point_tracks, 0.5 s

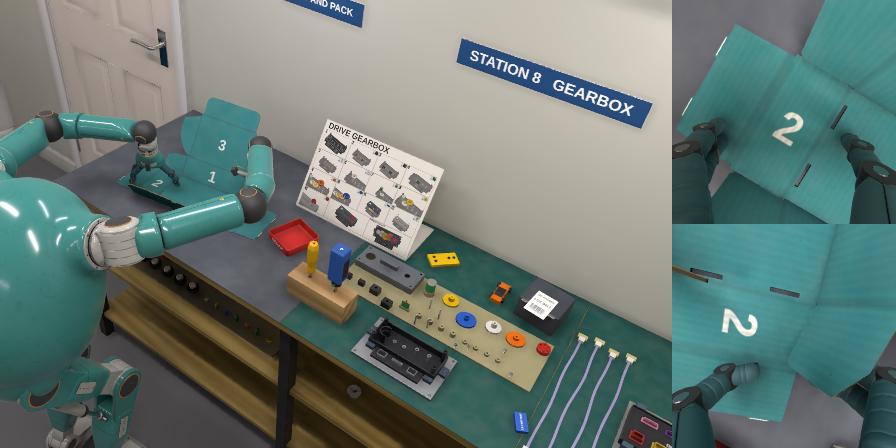R -270 -61 1984, -19 71 68, 20 -65 73, 46, tips 0 -32 129, 12 31 131, -12 31 130. L -603 -142 2034, -11 57 81, 99 6 9, 126, tips 0 72 146, 12 -71 147, -12 -71 147. Base. Camera 1273, 9 -76 -64
0: (255.5, 175.9, 1.902)
1: (248.9, 210.6, 1.959)
2: (254.8, 197.8, 2.008)
3: (0.000, -0.032, 0.129)
4: (0.012, 0.031, 0.131)
5: (-0.012, 0.031, 0.130)
10: (148.8, 156.3, 1.936)
11: (176.1, 181.7, 2.040)
12: (131.4, 178.7, 2.027)
13: (0.000, 0.072, 0.146)
14: (0.012, -0.071, 0.147)
15: (-0.012, -0.071, 0.147)
base: (0.000, 0.000, 0.000)

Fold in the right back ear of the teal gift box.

0: (252.3, 175.5, 1.886)
1: (254.7, 210.9, 1.947)
2: (248.6, 197.8, 1.989)
3: (0.000, -0.031, 0.130)
4: (0.012, 0.030, 0.131)
5: (-0.012, 0.030, 0.131)
10: (149.0, 160.2, 1.946)
11: (173.5, 185.5, 2.049)
12: (133.6, 182.5, 2.037)
13: (0.000, 0.058, 0.150)
14: (0.012, -0.070, 0.147)
15: (-0.012, -0.045, 0.152)
